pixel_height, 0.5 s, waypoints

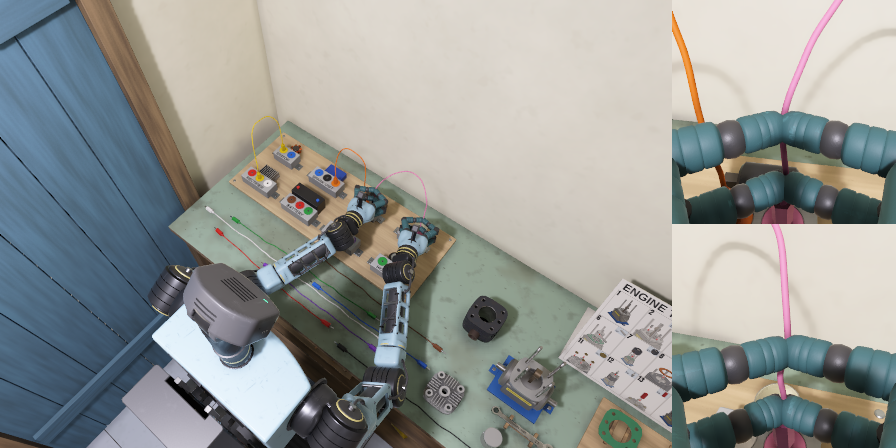R 220 1294 806, 40 21 89, 91 -1 -41, 0, tips 19 -3 108, 19 6 109, -19 4 110, -19 -6 110. L 87 1294 915, 52 21 83, 85 0 -53, 0, tips 19 4 109, 19 -6 110, -19 -4 110, -19 5 110. Base. Camera 1408, -3 85 53, 100 3 0

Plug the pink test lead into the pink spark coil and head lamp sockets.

R422223097500500500501t500518481i500475468m500475467r500526466 L375194098500500500501t500481479i500525468m500526465r500475466 B500499500
